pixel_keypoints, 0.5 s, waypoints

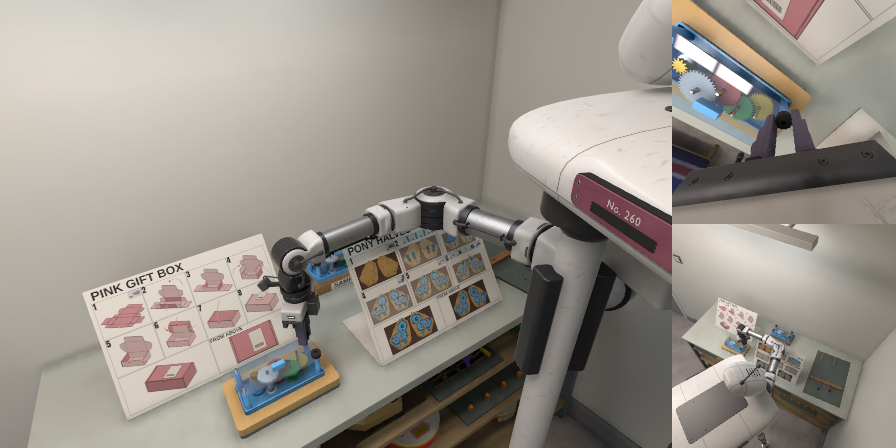R -75 264 884, 9 88 46, 18 -47 86, 21. Base. Camera 730, -9 -88 -46

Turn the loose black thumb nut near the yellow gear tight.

R461605501463667517472662484 B500500500
